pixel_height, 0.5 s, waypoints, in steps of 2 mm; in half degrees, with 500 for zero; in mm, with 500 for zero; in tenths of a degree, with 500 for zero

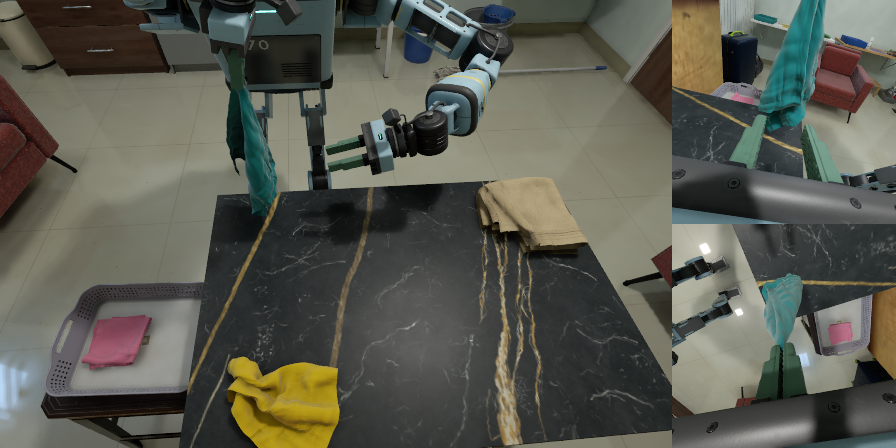R -162 341 543, -16 99 1, -1 1 -100, 2. L -1 527 551, -96 24 -10, -11 0 99, 40. Base. Camera 1471, 1 81 58, 100 -1 0

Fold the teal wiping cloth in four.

R237078565500529500499 L330159468500491501500 B501500500
